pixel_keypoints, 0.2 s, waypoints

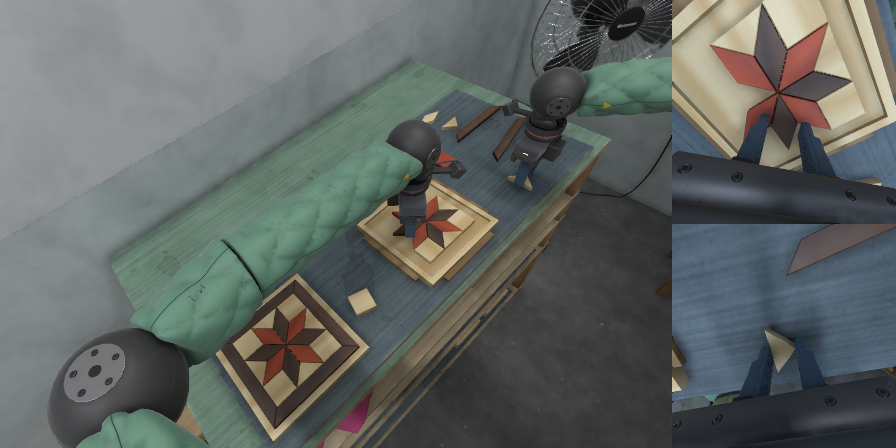R 424 -109 809, 13 60 79, 72 -61 34, 28. L 154 -1 755, 13 60 79, -6 80 -60, 36. Camera 668, -13 -60 -79

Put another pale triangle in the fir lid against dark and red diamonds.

R704360493682431496692417492 L574436493573514491571478497
